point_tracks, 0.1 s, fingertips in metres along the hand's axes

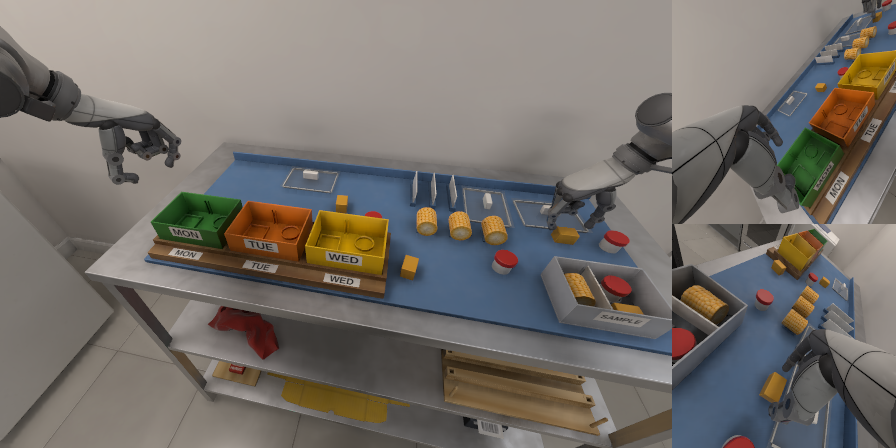R 521 1 641, 20 76 62, -96 2 29, 33, tips 13 16 134, 16 85 135, 7 47 80, -10 43 72. L -326 -91 518, 0 74 67, -58 55 -60, 30, tips 14 -19 122, 17 -83 124, 7 -47 80, -11 -44 71. Base. Head 0 42. Camera 490, 0 -74 -67
0: (589.4, 177.0, 0.566)
1: (585.3, 223.2, 0.633)
2: (556.5, 223.6, 0.648)
3 thumb: (0.013, 0.016, 0.134)
4 index: (0.016, 0.085, 0.135)
5 middle: (0.007, 0.047, 0.080)
6 ring: (-0.010, 0.043, 0.072)
10: (118.8, 103.6, 0.438)
11: (138.7, 178.3, 0.503)
12: (165.6, 165.8, 0.533)
13 thumb: (0.014, -0.019, 0.122)
14 index: (0.017, -0.083, 0.124)
15 middle: (0.007, -0.047, 0.080)
16 ring: (-0.011, -0.044, 0.071)
base: (0.000, 0.000, 0.000)
head: (-0.002, 0.732)

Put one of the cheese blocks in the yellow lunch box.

0: (585.3, 183.0, 0.576)
1: (582.2, 227.8, 0.643)
2: (553.7, 228.2, 0.658)
3 thumb: (0.013, 0.017, 0.135)
5 middle: (0.007, 0.047, 0.081)
10: (119.0, 103.5, 0.438)
11: (139.0, 178.2, 0.503)
12: (165.8, 165.8, 0.533)
14 index: (0.016, -0.083, 0.124)
15 middle: (0.006, -0.047, 0.080)
